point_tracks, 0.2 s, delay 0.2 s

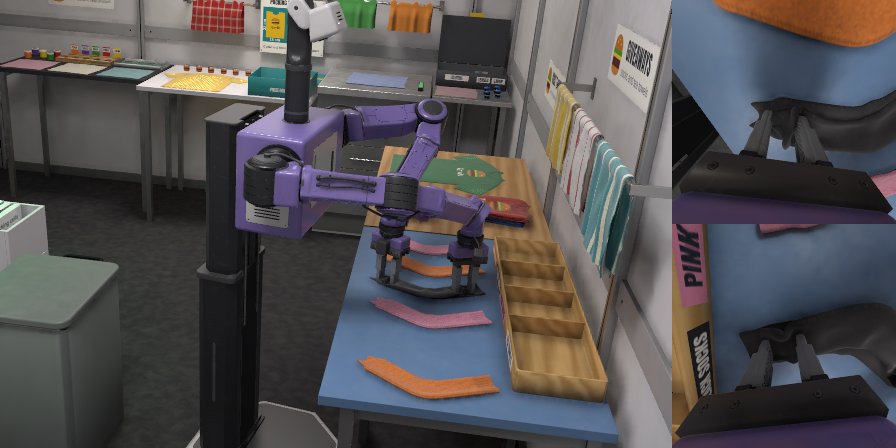R 339 165 2038, -6 93 37, -96 4 -27, 35. L 139 140 2068, -6 93 37, 79 27 -55, 34. Base. Camera 1709, 6 -93 -37
0: (468.1, 243.8, 1.993)
1: (471.6, 284.5, 2.045)
2: (452.8, 285.7, 2.031)
10: (390.3, 233.8, 2.023)
11: (394.9, 277.8, 2.053)
12: (378.2, 271.6, 2.083)
base: (0.000, 0.000, 0.000)

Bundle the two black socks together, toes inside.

0: (471.1, 243.6, 1.996)
1: (475.8, 284.1, 2.049)
2: (454.6, 285.5, 2.033)
10: (387.5, 233.0, 2.028)
11: (393.3, 277.4, 2.056)
12: (374.3, 270.3, 2.090)
